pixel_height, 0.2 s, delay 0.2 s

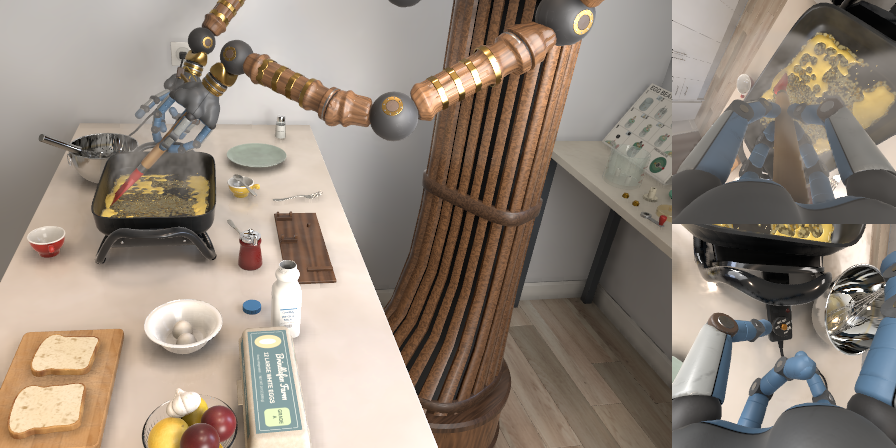R -448 706 1769, -27 88 -38, -81 0 58, 55, tips 0 -37 179, 141 0 160, 0 38 178, 26 0 113. L -384 610 1448, -62 78 -11, -9 7 99, 20, tips 0 21 178, 20 1 179, 0 -19 178, -19 0 178. Base. Camera 844, 4 49 87, 100 -8 0

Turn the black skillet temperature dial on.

R172129138500500500499i499500500m500500500r500500500 L195135246503501490485t498481489i472500483m500526484r529500481 B500500500
